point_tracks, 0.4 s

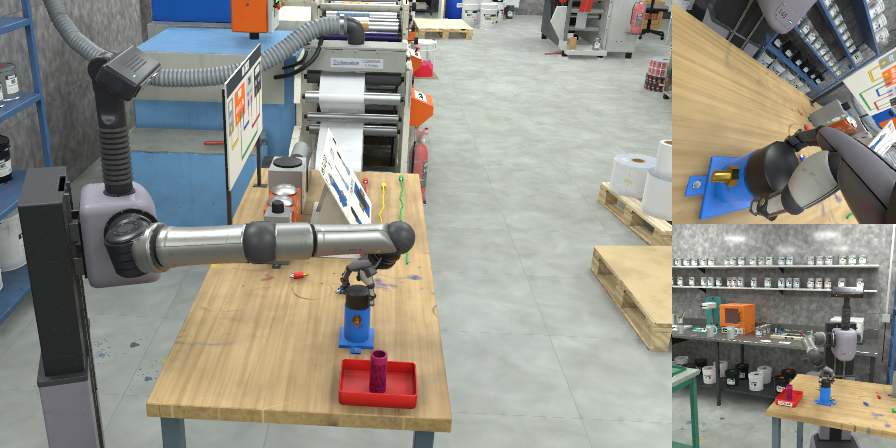R 52 163 1692, -2 91 41, -71 -31 64, 64, tips 12 1 105, 19 77 105, 5 78 106, -8 34 55. Base. Camera 945, 2 -92 -40
0: (359.4, 247.1, 1.642)
1: (371.3, 301.1, 1.665)
2: (344.5, 287.5, 1.719)
3: (0.012, 0.001, 0.105)
4: (0.019, 0.077, 0.105)
5: (0.005, 0.078, 0.106)
6: (-0.008, 0.034, 0.055)
base: (0.000, 0.000, 0.000)

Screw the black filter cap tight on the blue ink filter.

0: (359.0, 247.2, 1.641)
1: (371.4, 301.2, 1.664)
2: (343.7, 288.2, 1.716)
3: (0.012, 0.000, 0.105)
5: (0.005, 0.077, 0.106)
